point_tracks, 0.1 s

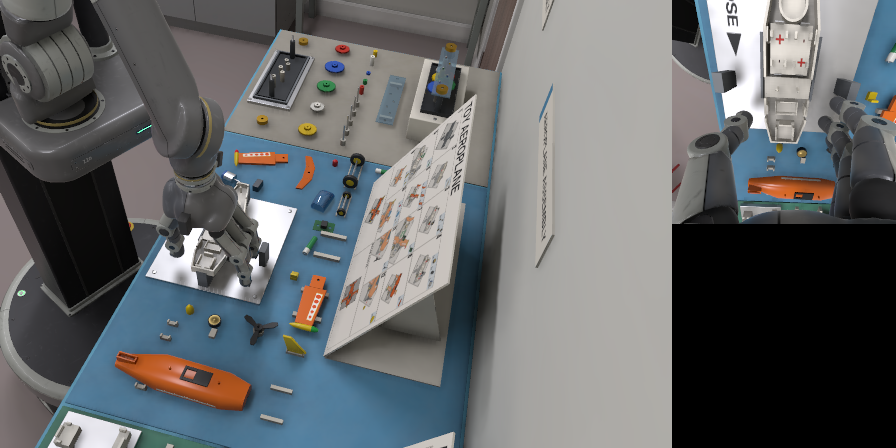R -220 48 1045, -6 65 76, 97 21 -10, 93, tips 0 -57 182, 30 70 182, 0 60 183, -30 77 182. Base. Camera 887, 7 -66 -75
0: (199.0, 203.7, 0.954)
1: (175.1, 244.1, 1.050)
2: (238.3, 258.0, 1.039)
3: (0.000, -0.057, 0.182)
4: (0.030, 0.070, 0.182)
5: (0.000, 0.060, 0.183)
6: (-0.030, 0.077, 0.182)
base: (0.000, 0.000, 0.000)

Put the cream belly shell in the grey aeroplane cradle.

0: (199.9, 203.6, 0.953)
1: (159.8, 240.7, 1.052)
2: (255.9, 261.8, 1.035)
3: (0.000, -0.090, 0.177)
4: (0.030, 0.117, 0.163)
5: (0.000, 0.089, 0.178)
6: (-0.030, 0.122, 0.159)
base: (0.000, 0.000, -0.001)
